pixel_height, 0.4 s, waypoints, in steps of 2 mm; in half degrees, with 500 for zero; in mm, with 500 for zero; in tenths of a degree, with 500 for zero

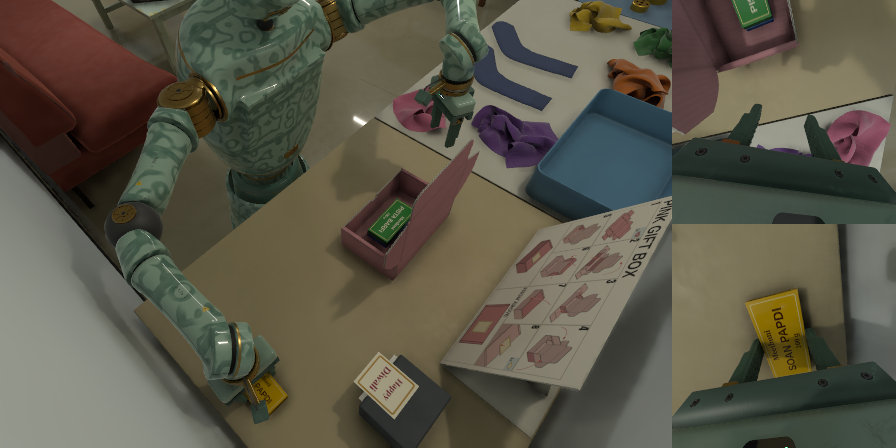R -180 780 172, 0 100 0, -73 0 -69, 58. L 228 634 692, 0 100 -1, -33 1 94, 60. Base. Camera 1597, -3 82 57, 100 3 0

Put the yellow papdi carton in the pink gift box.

R253379418500500500497 L442131481500500500500
